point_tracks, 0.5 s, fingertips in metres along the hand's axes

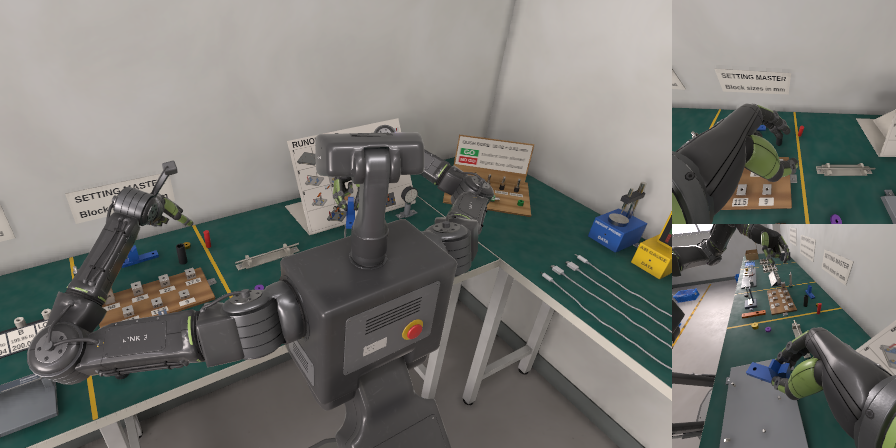R 36 -51 1310, 0 100 -9, -100 -1 -2, 11, tips 15 29 125, 24 55 125, 6 54 125, -10 43 56, -22 42 51. L -378 -17 1151, 44 38 82, 71 41 -57, 40, tips 15 -19 124, 24 -74 126, 6 -75 125, -10 -40 67, -21 -39 59. Base. Camera 882, 2 -82 -57
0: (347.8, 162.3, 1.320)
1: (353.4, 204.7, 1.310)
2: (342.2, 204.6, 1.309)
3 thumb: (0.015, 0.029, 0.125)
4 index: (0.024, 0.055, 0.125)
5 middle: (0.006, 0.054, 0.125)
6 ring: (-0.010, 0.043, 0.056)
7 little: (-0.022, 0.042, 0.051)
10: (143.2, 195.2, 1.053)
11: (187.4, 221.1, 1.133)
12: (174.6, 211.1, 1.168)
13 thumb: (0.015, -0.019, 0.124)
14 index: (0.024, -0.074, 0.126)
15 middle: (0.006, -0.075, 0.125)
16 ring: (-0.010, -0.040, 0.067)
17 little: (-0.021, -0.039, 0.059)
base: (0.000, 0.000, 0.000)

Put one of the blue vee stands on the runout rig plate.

0: (364.6, 191.9, 1.325)
1: (380.4, 231.5, 1.324)
2: (374.4, 233.4, 1.317)
3 thumb: (0.017, 0.045, 0.121)
4 index: (0.022, 0.048, 0.123)
5 middle: (0.005, 0.046, 0.121)
6 ring: (-0.010, 0.042, 0.056)
7 little: (-0.021, 0.041, 0.052)
14 index: (0.024, -0.074, 0.125)
15 middle: (0.006, -0.074, 0.125)
